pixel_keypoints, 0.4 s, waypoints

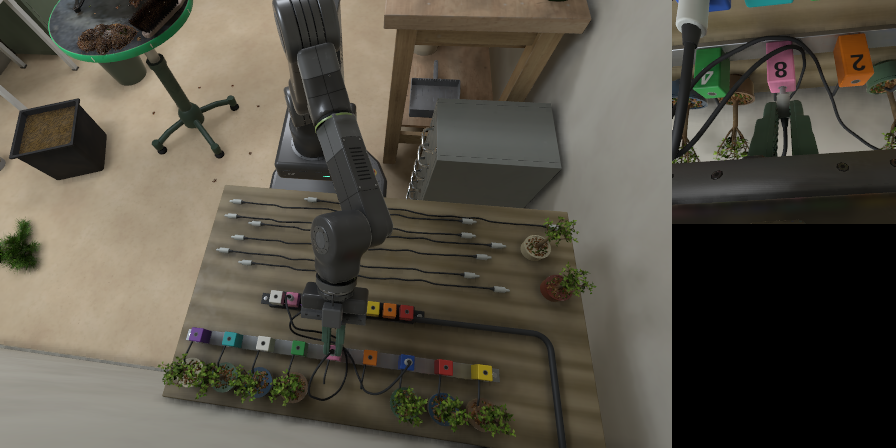R -5 227 622, -4 93 36, 99 9 -11, 11. Base. Camera 740, -7 -41 -91

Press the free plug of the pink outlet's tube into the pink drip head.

R499601529491681526501683528 B500500500
